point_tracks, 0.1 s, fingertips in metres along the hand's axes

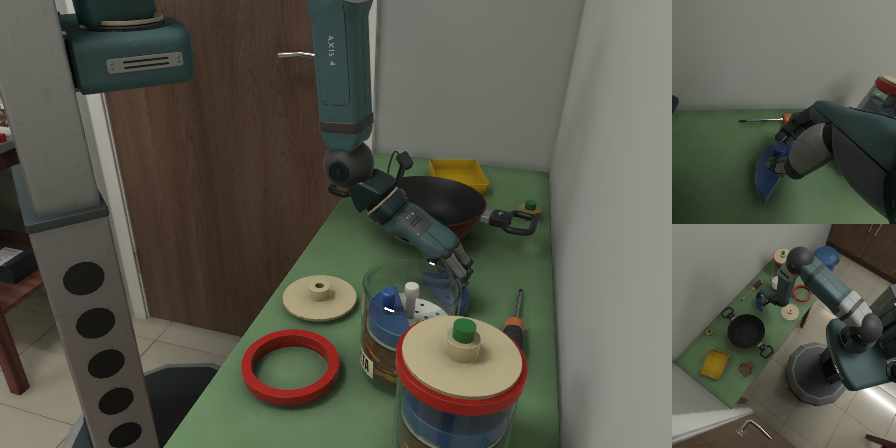R 181 76 866, 42 67 62, 57 34 -75, 27, tips 15 25 124, 23 68 125, 6 68 125. Base. Camera 531, 0 -88 -48
0: (425.3, 220.1, 0.793)
1: (438.6, 265.2, 0.884)
2: (460.3, 277.3, 0.849)
3 thumb: (0.015, 0.025, 0.124)
4 index: (0.023, 0.068, 0.125)
5 middle: (0.006, 0.068, 0.125)
base: (0.000, 0.000, 0.000)

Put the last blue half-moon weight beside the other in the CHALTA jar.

0: (425.2, 220.2, 0.793)
1: (441.7, 267.0, 0.879)
2: (456.9, 275.5, 0.854)
3 thumb: (0.015, 0.035, 0.124)
4 index: (0.023, 0.058, 0.125)
5 middle: (0.006, 0.063, 0.125)
